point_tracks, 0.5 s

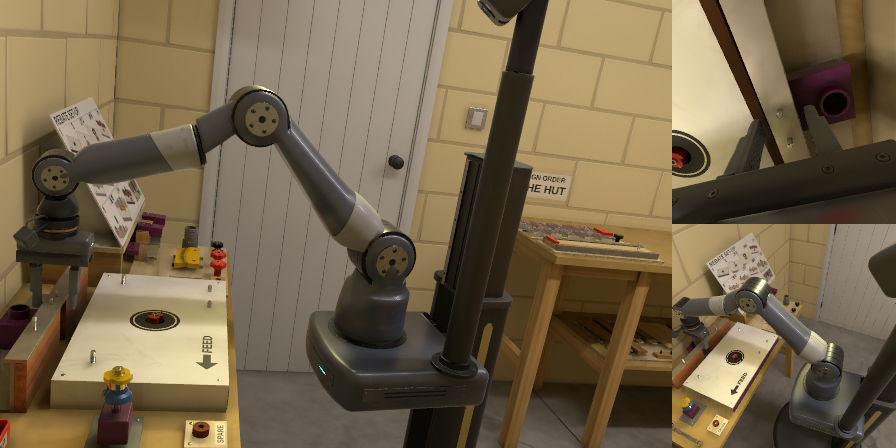R -482 131 1031, -14 96 26, -97 -9 -20, 46. Base. Camera 542, 15 -95 -26
0: (55.7, 232.6, 1.000)
1: (74.4, 300.3, 1.038)
2: (33.5, 297.9, 1.025)
base: (0.000, 0.000, 0.000)

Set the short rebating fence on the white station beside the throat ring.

0: (55.6, 236.9, 1.001)
1: (74.2, 304.2, 1.040)
2: (33.3, 301.7, 1.026)
